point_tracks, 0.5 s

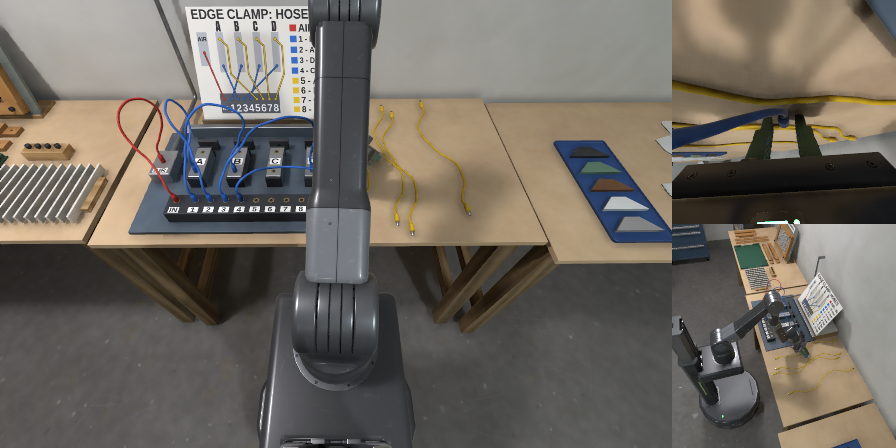R 117 -218 977, 55 3 84, -64 -63 44, 26. Base. Head 0 55. Camera 1514, 0 -57 -82
0: (353.1, 144.4, 0.877)
1: (377.3, 157.5, 0.967)
2: (367.2, 149.6, 0.987)
base: (0.000, 0.000, 0.000)
head: (-0.001, 0.960)

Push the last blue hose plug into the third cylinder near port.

0: (353.2, 144.7, 0.877)
1: (374.5, 155.5, 0.973)
2: (370.0, 152.0, 0.982)
